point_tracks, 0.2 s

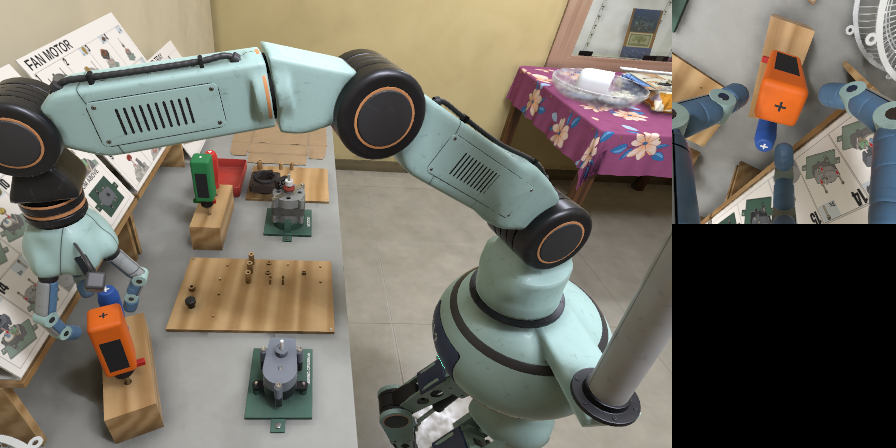R -313 108 544, -7 80 60, -97 7 -21, 62, tips 0 -39 146, 34 19 147, -34 19 147. Base. Camera 671, 8 -80 -60
0: (66.2, 233.8, 0.472)
1: (129.1, 301.8, 0.552)
2: (60.4, 308.9, 0.535)
3: (0.000, -0.039, 0.146)
4: (0.034, 0.019, 0.147)
5: (-0.034, 0.019, 0.147)
base: (0.000, 0.000, 0.000)

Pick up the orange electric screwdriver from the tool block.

0: (78.1, 254.2, 0.492)
1: (137.3, 317.0, 0.573)
2: (71.0, 324.2, 0.556)
5: (-0.034, 0.020, 0.147)
